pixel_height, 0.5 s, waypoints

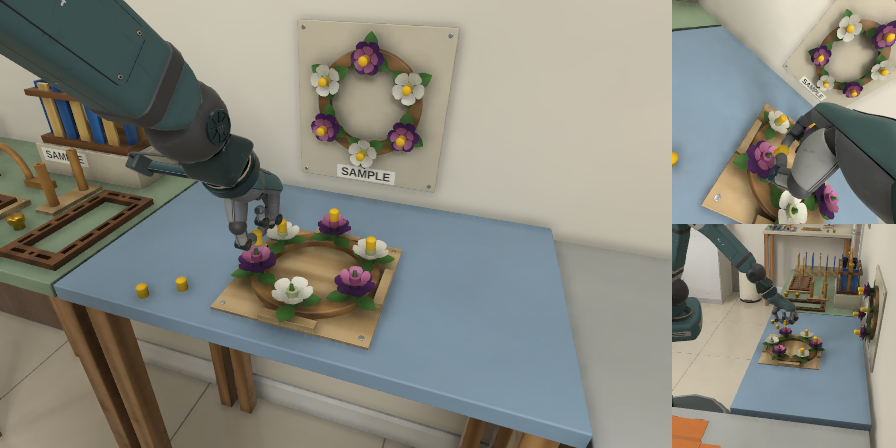R -102 330 486, 0 100 0, 42 0 91, 3, tips 18 33 106, 19 60 108, 7 44 64. Base. Camera 407, 1 52 85, 100 -2 0

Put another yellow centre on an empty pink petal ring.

R258243071500500500497t500502499i500497498m500500500 B500500500
